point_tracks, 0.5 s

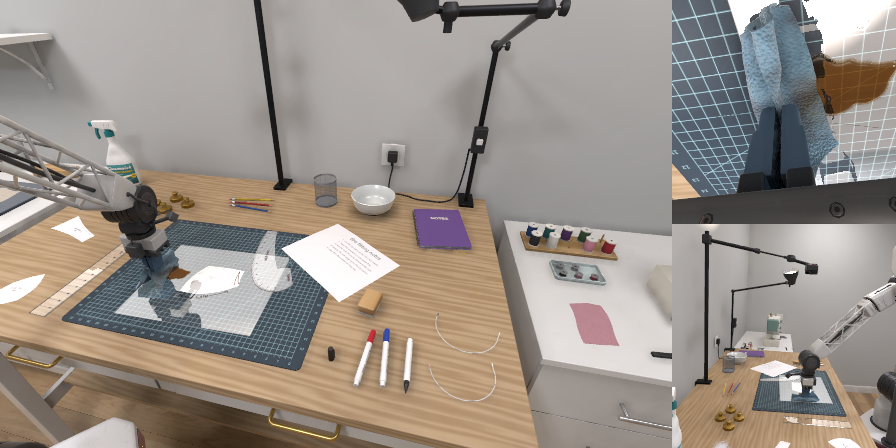R -491 109 929, 3 84 55, 98 9 -20, 2. Camera 624, -3 -84 -55
0: (138.3, 226.4, 0.863)
1: (150.1, 262.7, 0.931)
2: (157.3, 263.7, 0.926)

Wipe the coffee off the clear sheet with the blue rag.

0: (149.4, 233.2, 0.867)
1: (160.1, 268.8, 0.935)
2: (167.9, 269.8, 0.931)
